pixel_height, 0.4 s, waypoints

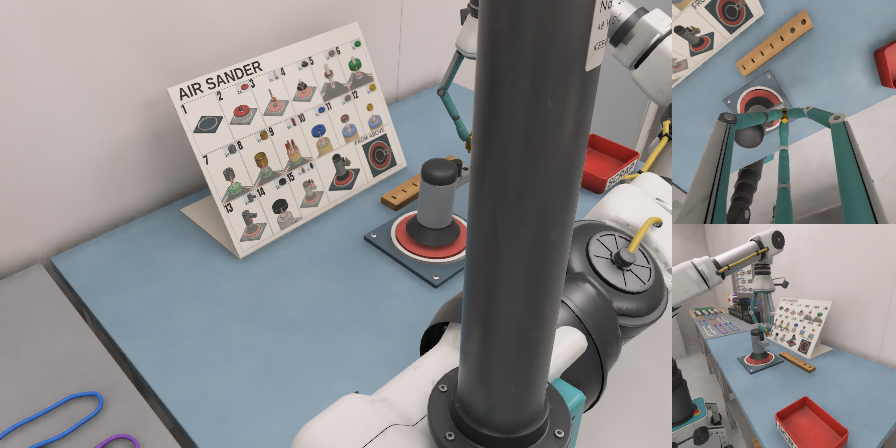R 220 526 901, 0 100 0, 94 0 -33, 8, tips 0 -9 199, 10 5 199, -10 5 199. Base. Camera 705, -1 62 79, 100 1 0

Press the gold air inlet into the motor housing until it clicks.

R466142167500500500492t500506498i491495496m509495497 B500500500
